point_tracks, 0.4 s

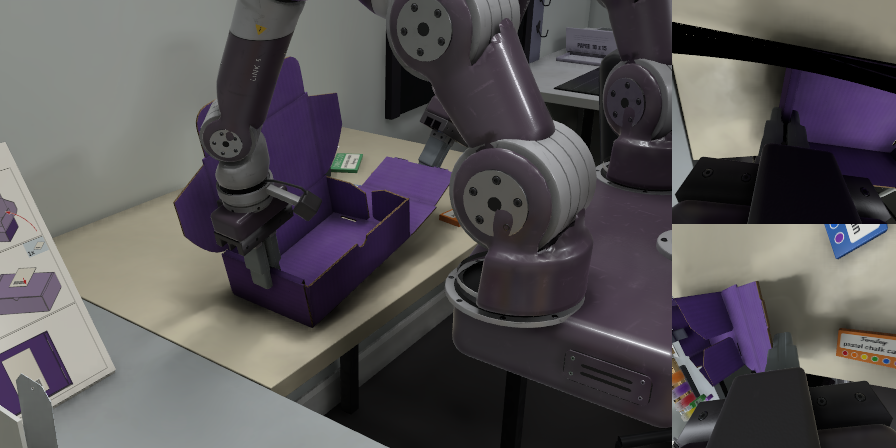R 144 -81 1295, -45 89 11, 56 18 81, 0. L -93 66 1044, 13 79 59, 61 -53 58, 9. Base. Camera 543, -1 -92 -40
0: (456.2, 108.1, 1.282)
1: (419.5, 172.3, 1.286)
2: (425.2, 175.2, 1.303)
10: (248.0, 199.4, 0.973)
11: (272.4, 266.5, 1.052)
12: (258.2, 278.8, 1.036)
base: (0.000, 0.000, 0.000)

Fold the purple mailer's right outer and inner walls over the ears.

0: (455.1, 109.8, 1.282)
1: (418.4, 174.0, 1.286)
2: (424.1, 176.9, 1.303)
10: (260.2, 192.1, 0.988)
11: (276.3, 265.7, 1.059)
12: (262.8, 275.1, 1.042)
